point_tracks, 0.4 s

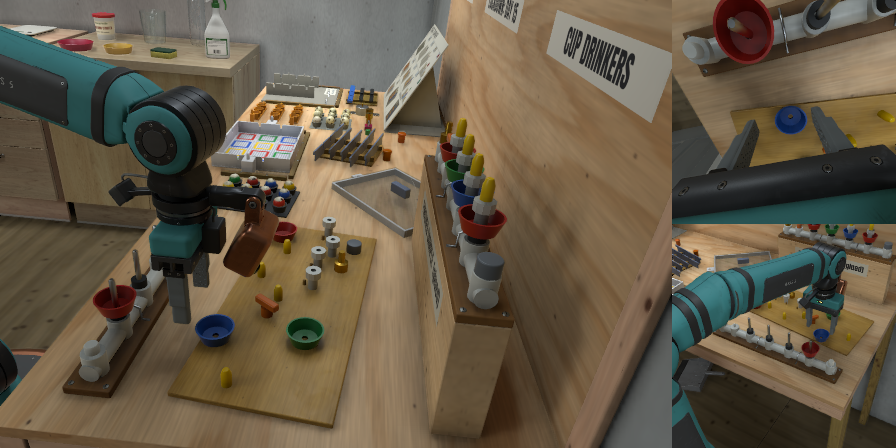R -188 93 667, -7 87 48, 8 -48 88, 67. Camera 496, 6 -87 -48
0: (184.0, 213.0, 0.609)
1: (179.5, 315.4, 0.629)
2: (201.1, 275.3, 0.705)

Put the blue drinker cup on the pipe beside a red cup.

0: (207.1, 222.4, 0.619)
1: (202.3, 322.8, 0.640)
2: (221.2, 282.4, 0.716)
